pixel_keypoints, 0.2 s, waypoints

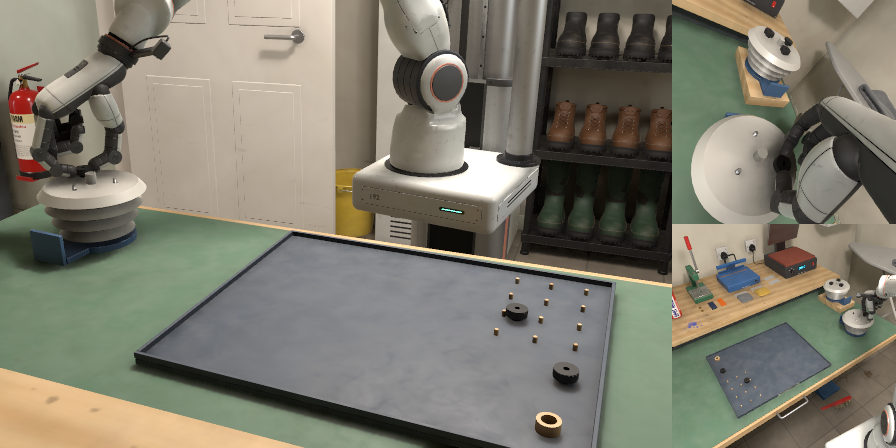R -407 -78 1130, -1 93 37, -87 17 -47, 8, tips 20 44 155, 29 84 157, 9 63 99, -14 58 88, -31 57 80. Base. Camera 1263, 0 -93 -36

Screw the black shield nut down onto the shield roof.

R238315500254425498241428501t507506498i498495498m500500500r500500499l500500500 B500500500
